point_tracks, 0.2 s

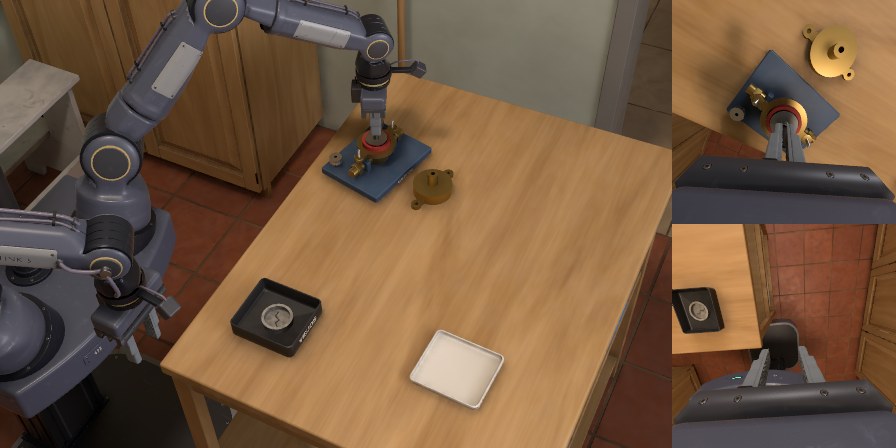R -293 180 1440, 6 67 74, -46 68 -57, 40. L 81 -197 1929, 6 67 74, -8 74 -66, 5. Base. Camera 1408, -6 -67 -74
0: (124.1, 293.1, 1.351)
1: (153.4, 327.0, 1.457)
2: (130.6, 356.7, 1.422)
10: (373.0, 80.2, 1.840)
11: (374.5, 130.4, 1.921)
12: (375.2, 122.2, 1.937)
base: (0.000, 0.000, 0.000)

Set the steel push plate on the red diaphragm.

0: (124.1, 293.0, 1.351)
1: (153.4, 326.9, 1.457)
2: (130.6, 356.6, 1.423)
10: (372.7, 82.3, 1.844)
11: (374.3, 131.5, 1.926)
12: (374.8, 124.8, 1.940)
